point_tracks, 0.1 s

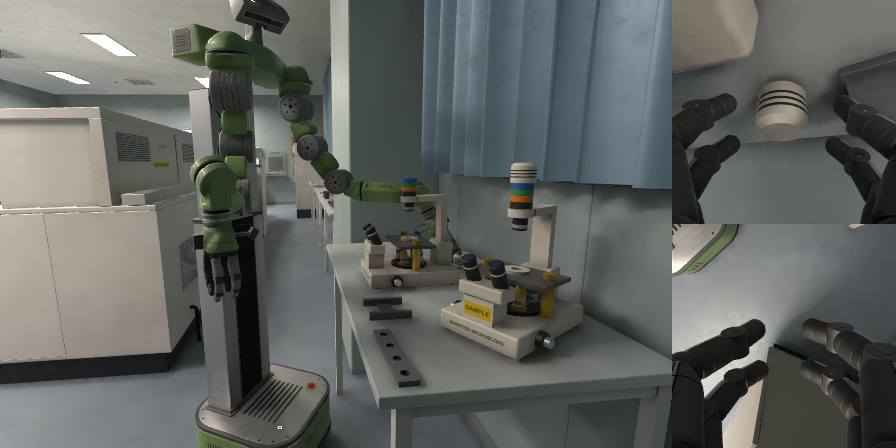R -253 148 791, 2 98 18, 55 14 -82, 26, tips 19 -21 147, 18 21 147, -18 21 147, -18 -21 146. L 435 102 1315, 53 85 7, 15 -18 97, 72, tips 19 44 146, 18 -44 146, -18 -44 146, -18 43 147. Base. Camera 1195, -2 -99 -17
0: (218.1, 236.8, 0.770)
1: (219.4, 286.1, 0.810)
2: (225.4, 292.1, 0.772)
3: (0.019, -0.021, 0.147)
4: (0.018, 0.021, 0.147)
5: (-0.018, 0.021, 0.147)
6: (-0.018, -0.021, 0.146)
10: (435.0, 223.0, 1.306)
11: (449.3, 247.2, 1.359)
12: (453.5, 253.4, 1.270)
13: (0.019, 0.044, 0.146)
14: (0.018, -0.044, 0.146)
15: (-0.018, -0.044, 0.146)
16: (-0.018, 0.043, 0.147)
base: (0.000, 0.000, 0.000)

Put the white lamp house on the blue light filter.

0: (218.0, 236.9, 0.770)
1: (219.3, 286.1, 0.810)
2: (225.3, 292.1, 0.772)
4: (0.018, 0.021, 0.146)
10: (435.5, 223.1, 1.306)
11: (449.8, 247.2, 1.359)
12: (454.1, 253.4, 1.270)
16: (-0.018, 0.044, 0.147)
